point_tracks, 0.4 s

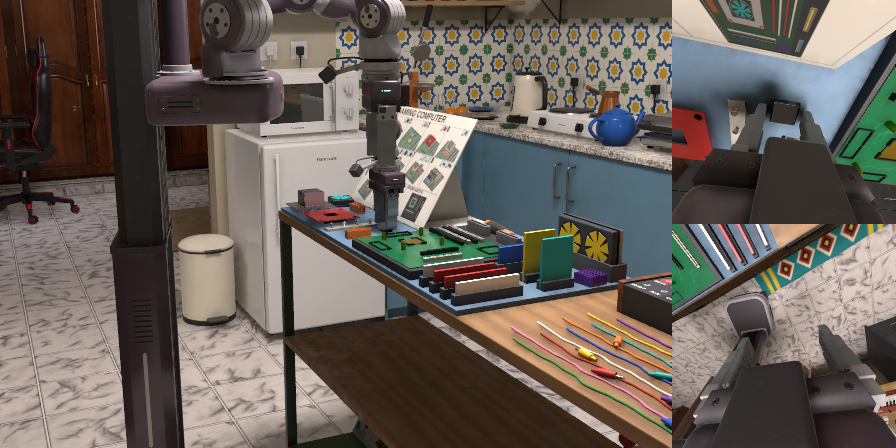R 75 -119 1401, 1 97 24, 13 23 -96, 94. L 121 -10 2028, 2 97 23, 39 21 -90, 50. Base. Camera 512, -1 -97 -24
0: (379.7, 79.7, 1.373)
1: (373.7, 147.1, 1.456)
2: (386.0, 157.4, 1.347)
10: (384.8, 170.3, 2.000)
11: (391.3, 222.0, 1.997)
12: (378.6, 216.0, 2.059)
base: (0.000, 0.000, 0.000)

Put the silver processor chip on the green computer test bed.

0: (379.4, 79.7, 1.373)
1: (373.4, 147.1, 1.456)
2: (385.7, 157.4, 1.346)
10: (384.6, 172.6, 2.001)
11: (391.3, 224.3, 1.998)
12: (378.6, 218.3, 2.061)
